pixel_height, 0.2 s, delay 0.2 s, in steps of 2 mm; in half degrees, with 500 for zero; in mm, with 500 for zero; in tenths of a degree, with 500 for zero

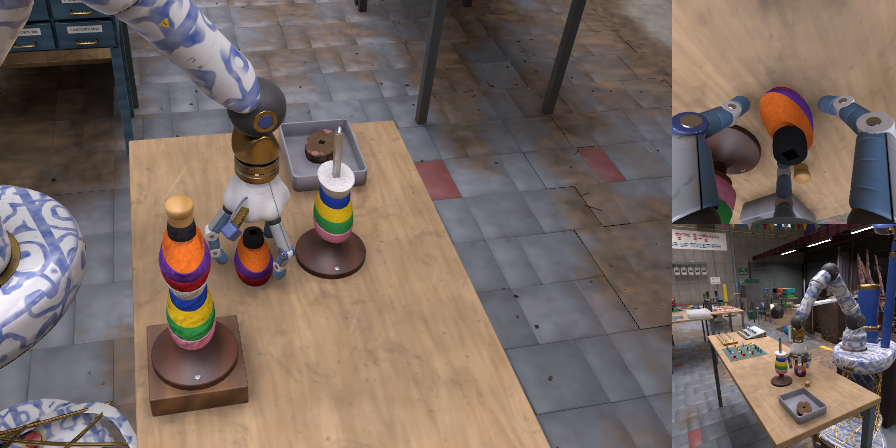R -72 771 790, -1 100 -1, -68 0 73, 84, tips 0 -50 147, 44 25 147, -43 25 147. Base. Camera 1610, 4 67 74, 100 -6 0

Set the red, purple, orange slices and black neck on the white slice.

R256260409500500500462t500519500i484491500m515491500 B500500500
